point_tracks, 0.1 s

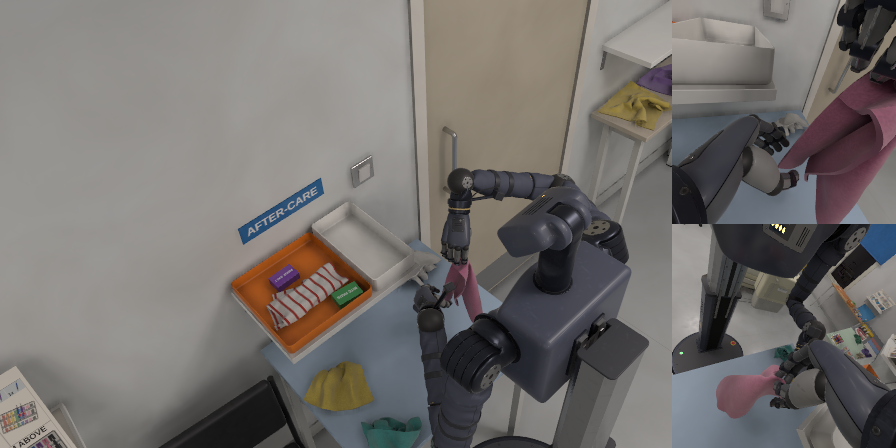R 355 95 1745, 13 69 71, -22 72 -66, 1, tips 18 40 123, 21 57 125, 4 56 124, -12 52 122, -27 55 110. L 315 219 1848, 63 12 76, 63 50 -60, 38, tips 15 -20 124, 21 -73 125, 4 -73 125, -12 -74 122, -28 -76 109. Base. Camera 1763, -13 -69 -71
0: (461.9, 227.6, 1.660)
1: (461.5, 254.0, 1.752)
2: (460.9, 259.7, 1.738)
3: (0.018, 0.040, 0.123)
4: (0.021, 0.057, 0.125)
5: (0.004, 0.056, 0.124)
6: (-0.012, 0.052, 0.122)
7: (-0.027, 0.055, 0.110)
10: (419.5, 295.1, 1.756)
11: (447.9, 302.1, 1.831)
12: (433.9, 291.1, 1.865)
13: (0.015, -0.020, 0.124)
14: (0.021, -0.073, 0.125)
15: (0.004, -0.073, 0.125)
16: (-0.012, -0.074, 0.122)
17: (-0.028, -0.076, 0.109)
base: (0.000, 0.000, 0.000)

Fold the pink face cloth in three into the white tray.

0: (461.8, 227.7, 1.660)
1: (461.4, 254.2, 1.752)
2: (460.8, 259.6, 1.738)
3: (0.017, 0.047, 0.121)
4: (0.020, 0.052, 0.123)
7: (-0.027, 0.056, 0.110)
10: (422.2, 295.4, 1.769)
11: (450.2, 302.3, 1.843)
12: (436.2, 291.4, 1.878)
